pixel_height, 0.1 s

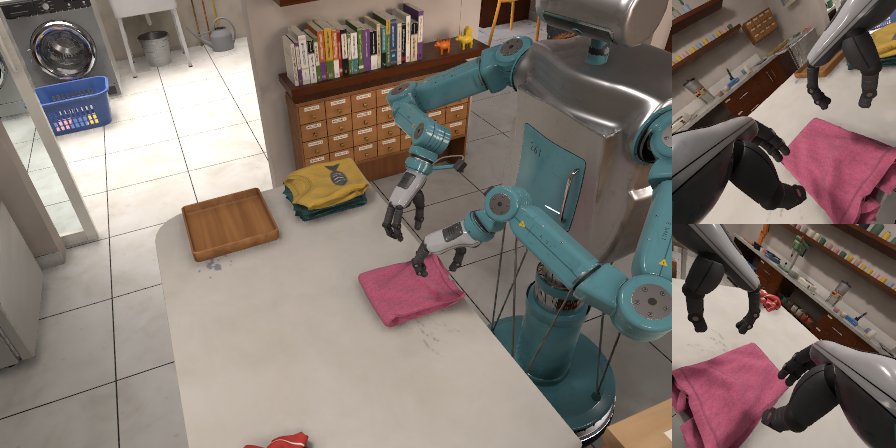R 115 769 959, 6 99 -15, -79 -4 -61, 46, tips 15 16 125, 21 77 126, 4 78 125. L 165 769 827, -4 99 15, 100 4 5, 47, tips 15 -16 124, 21 -78 126, 4 -78 125. Base. Camera 899, -4 61 79, 100 7 0

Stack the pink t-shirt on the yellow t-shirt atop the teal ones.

R394236125499504498501t500499500i500500500m500500500 L421271125502497500501t500501500i500500500m500500500 B500500500
